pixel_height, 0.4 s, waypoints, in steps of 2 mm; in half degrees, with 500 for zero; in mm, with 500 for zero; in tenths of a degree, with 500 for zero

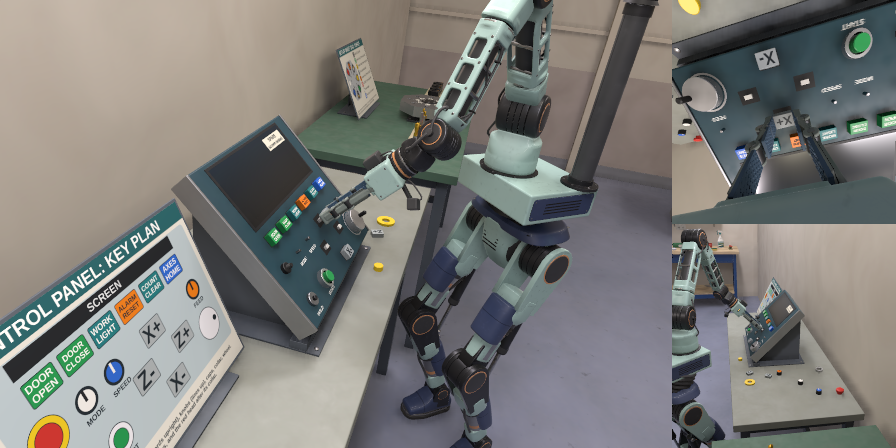R 41 505 1016, -68 71 19, -27 0 -96, 31. Base. Camera 1480, 4 47 88, 100 -9 0

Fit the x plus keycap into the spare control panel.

R331211486500501500491 B500500500
